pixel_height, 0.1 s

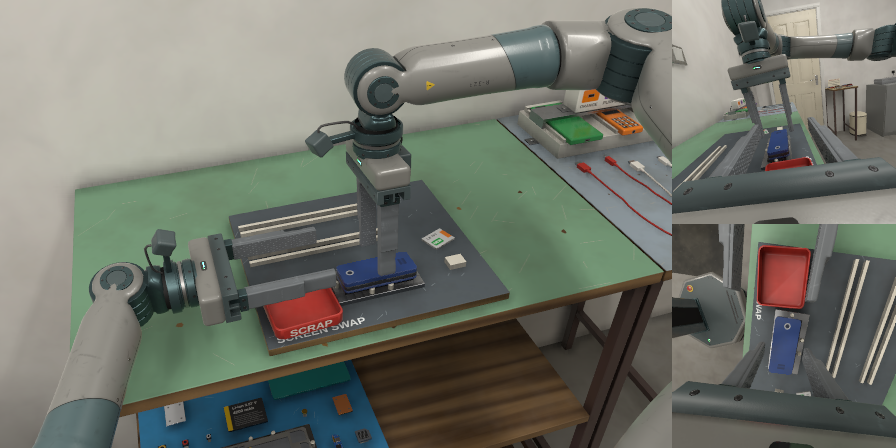R 52 595 730, 2 100 -8, -30 8 95, 68. L -34 559 676, 96 0 29, 29 0 -96, 85. Base. Camera 671, -1 60 80, 100 1 0

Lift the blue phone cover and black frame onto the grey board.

R376253073 L316256112 B500500500
